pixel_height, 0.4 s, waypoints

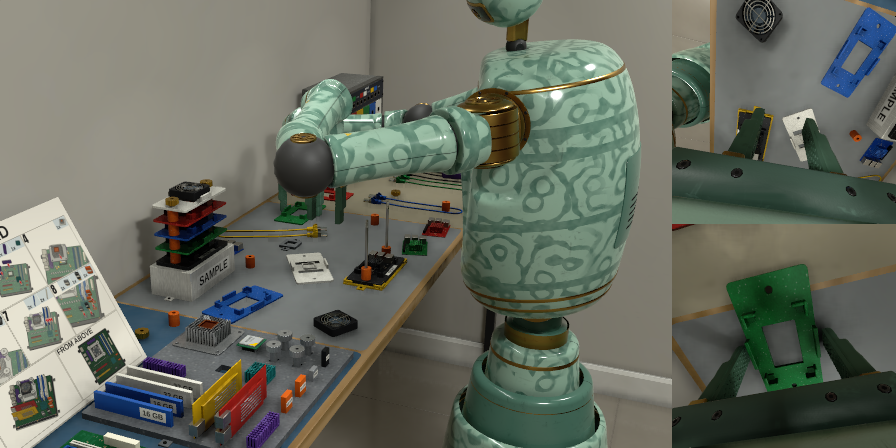R -82 683 1993, -1 100 -1, 92 0 -38, 85. L -16 526 1499, -1 100 0, -92 -1 38, 45. Base. Camera 698, 0 34 94, 100 -1 0

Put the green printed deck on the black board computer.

R300204024500500500485 L324214171500500500500 B500500500
